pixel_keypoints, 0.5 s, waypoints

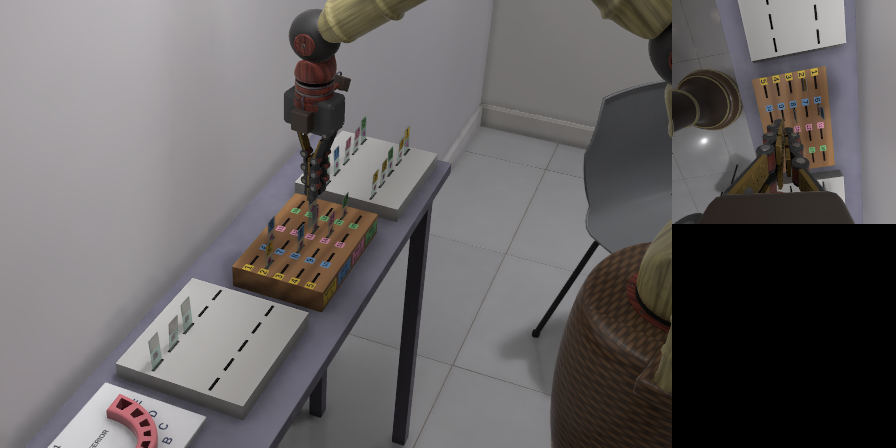R -39 -64 1659, -3 82 57, -86 -31 41, 0. Base. Camera 1083, 3 -82 -57

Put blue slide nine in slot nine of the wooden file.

R480391521484481521473477519
